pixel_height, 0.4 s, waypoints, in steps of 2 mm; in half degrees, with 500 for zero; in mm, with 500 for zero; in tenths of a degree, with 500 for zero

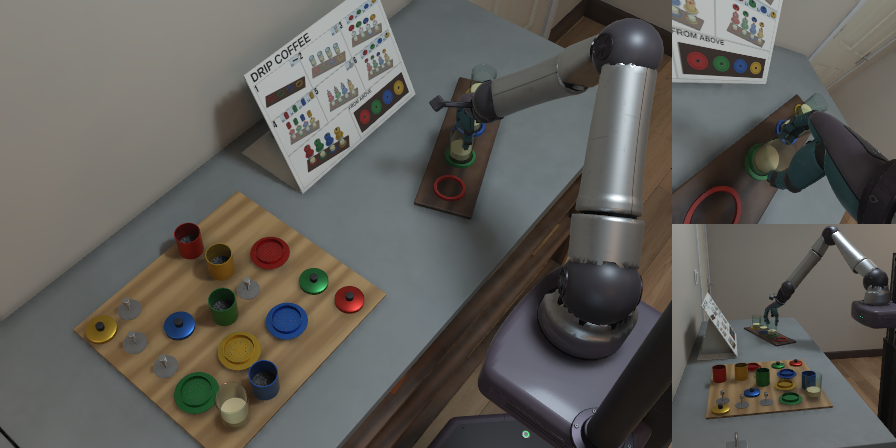R 291 1227 1180, 0 100 0, 2 0 100, 51, tips 15 11 124, 24 77 126, 6 76 126, -10 43 56, -22 42 51. Base. Camera 2180, 0 80 60, 100 0 0

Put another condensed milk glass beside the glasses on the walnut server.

R463133474501499500485t501521497i499490499m500489498r500499500l501500501 B500500500
